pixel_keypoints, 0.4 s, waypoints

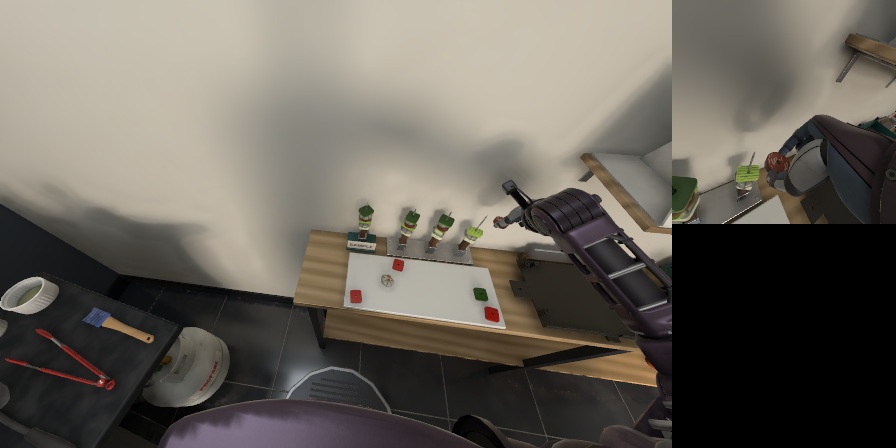R 405 -7 551, -16 35 92, 85 -43 30, 13, tips 13 21 104, 13 56 105, 6 37 53, -8 35 48, -18 35 43. Base. Head 8 52. Camera 650, 0 -62 -79

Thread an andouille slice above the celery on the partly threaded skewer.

R717454502663491506669485499t501508498i501492498m500500500r500500500l500501499 B500500500
